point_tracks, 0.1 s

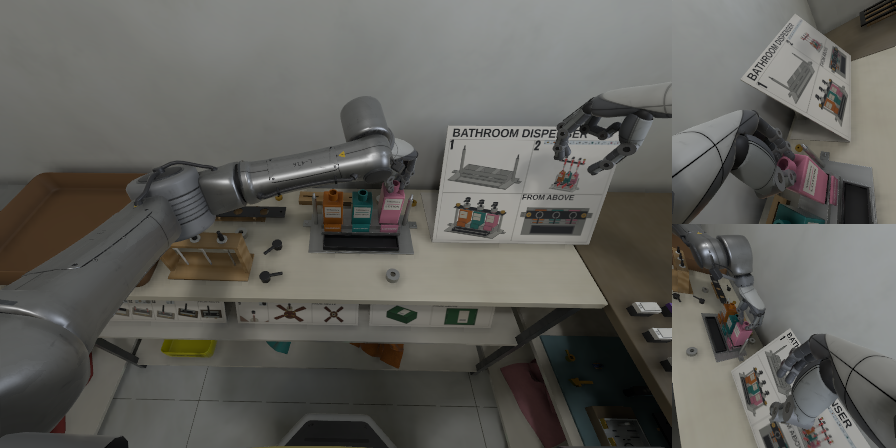R 422 -113 510, 0 63 77, -55 -64 53, 36, tips 14 24 134, 26 77 136, 7 77 135, -11 43 71. L 145 -96 716, 1 61 79, -76 51 -39, 13, tips 16 -35 134, 27 -62 135, 6 -66 135, -11 -47 60. Base. Head 1 51. Camera 653, 0 -63 -78
0: (632.8, 89.7, 0.417)
1: (595.2, 166.6, 0.495)
2: (562.9, 149.4, 0.525)
3: (0.014, 0.024, 0.134)
4: (0.026, 0.077, 0.136)
5: (0.007, 0.077, 0.135)
6: (-0.011, 0.043, 0.071)
10: (403.0, 142.9, 0.622)
11: (389.7, 187.0, 0.710)
12: (399.0, 180.6, 0.723)
13: (0.016, -0.035, 0.134)
14: (0.027, -0.062, 0.135)
15: (0.006, -0.066, 0.135)
16: (-0.011, -0.047, 0.060)
base: (0.000, 0.000, 0.000)
head: (0.019, 0.885)

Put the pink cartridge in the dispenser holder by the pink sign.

0: (632.7, 89.8, 0.418)
1: (595.2, 166.7, 0.495)
2: (562.9, 149.5, 0.525)
3: (0.014, 0.025, 0.134)
5: (0.007, 0.076, 0.135)
10: (402.6, 144.8, 0.626)
11: (391.4, 187.1, 0.717)
12: (397.0, 183.3, 0.724)
13: (0.018, -0.060, 0.124)
14: (0.023, -0.048, 0.129)
15: (0.006, -0.054, 0.130)
16: (-0.011, -0.046, 0.061)
